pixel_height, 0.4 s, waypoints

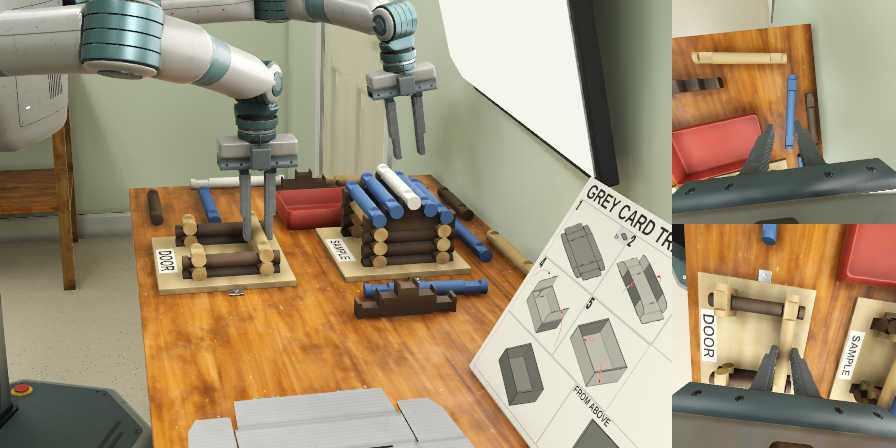R -122 566 1569, 0 100 0, 98 0 22, 25. L 156 502 1892, 16 99 3, 97 -16 21, 37. Base. Camera 620, 1 33 94, 100 -2 0

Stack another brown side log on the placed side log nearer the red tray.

R257228060500500500509 L446173075503500484500 B500500500
